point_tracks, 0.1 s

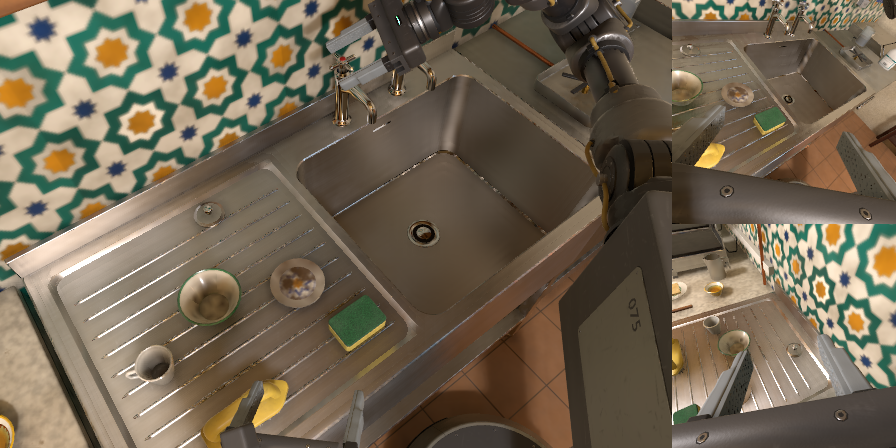R 8 -251 830, -87 39 30, -28 -89 35, 64. L -35 202 613, 20 -46 87, 98 3 -21, 110. Camera 1851, 0 -56 -83
0: (410.5, 24.3, 0.794)
1: (347.9, 84.1, 0.815)
2: (332.9, 41.6, 0.845)
10: (274.3, 491.0, 0.509)
11: (360.6, 403.3, 0.599)
12: (251.8, 392.4, 0.626)

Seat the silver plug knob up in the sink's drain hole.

0: (397.4, 52.8, 0.843)
1: (337.7, 106.8, 0.864)
2: (325.3, 68.5, 0.894)
10: (274.2, 490.7, 0.509)
11: (360.6, 403.1, 0.599)
12: (251.8, 392.2, 0.626)
